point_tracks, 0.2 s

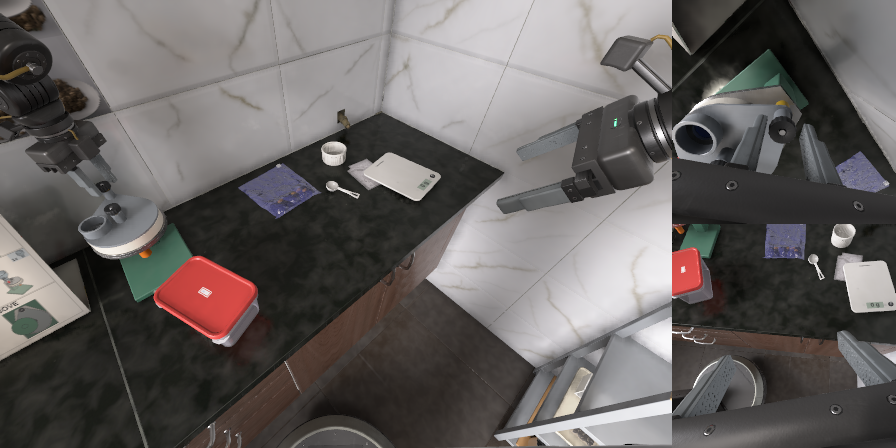R 255 -67 383, -50 21 84, 54 -69 49, 110. L -513 -88 605, 2 65 76, 18 -75 64, 36. Base. Camera 611, 0 -66 -75
0: (643.1, 133.7, 0.282)
1: (507.9, 206.0, 0.351)
2: (527.9, 148.8, 0.415)
10: (58.5, 133.8, 0.514)
11: (110.0, 174.7, 0.623)
12: (91.4, 191.6, 0.587)
base: (0.000, 0.000, 0.000)

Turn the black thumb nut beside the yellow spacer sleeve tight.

0: (643.6, 133.8, 0.282)
1: (508.1, 206.2, 0.351)
2: (528.1, 148.9, 0.414)
10: (58.3, 134.3, 0.513)
11: (106.1, 174.9, 0.623)
12: (95.2, 192.0, 0.586)
